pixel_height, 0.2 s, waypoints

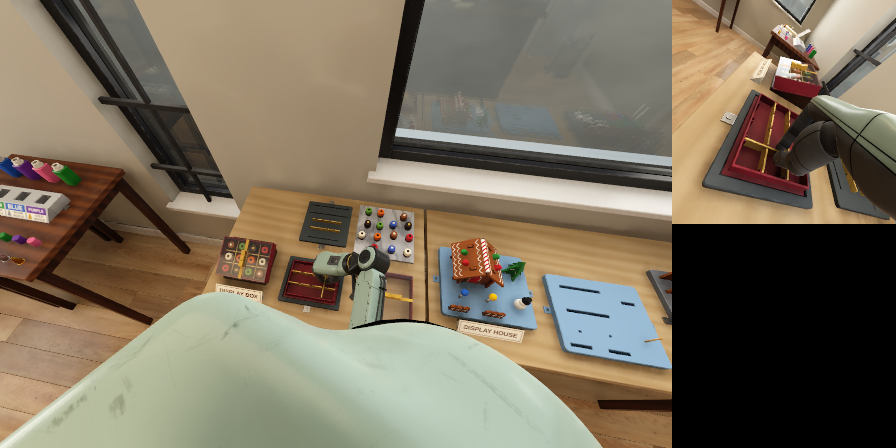R -40 879 357, -11 99 3, -92 -11 37, 0, tips 20 44 149, 23 63 150, 8 54 76, -14 52 68. Base. Head 44 56. Camera 915, 0 83 56, 100 0 0

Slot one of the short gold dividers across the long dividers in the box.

R323273064500500500509t500493500i497514499m500498509r500497508 B500500500 E499500
